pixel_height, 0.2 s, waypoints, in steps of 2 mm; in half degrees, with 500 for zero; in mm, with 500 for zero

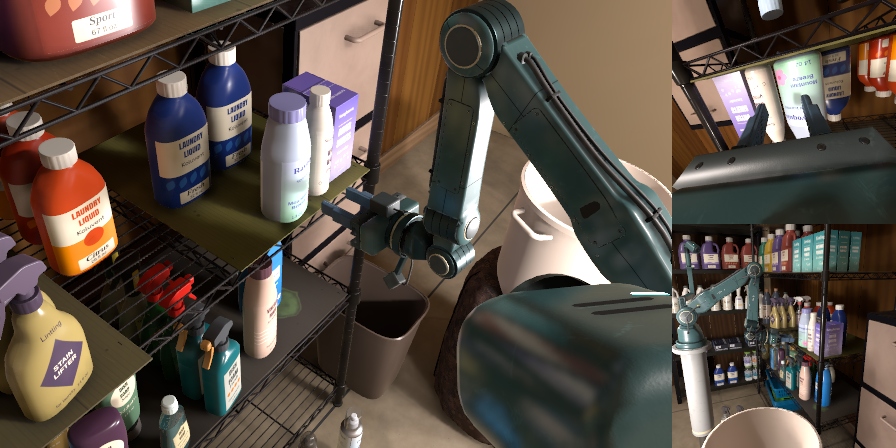R 58 619 772, -70 17 69, -70 0 -71, 47. Camera 1528, 5 65 76, 100 -8 0

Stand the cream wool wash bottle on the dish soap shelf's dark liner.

R347167483500504500500
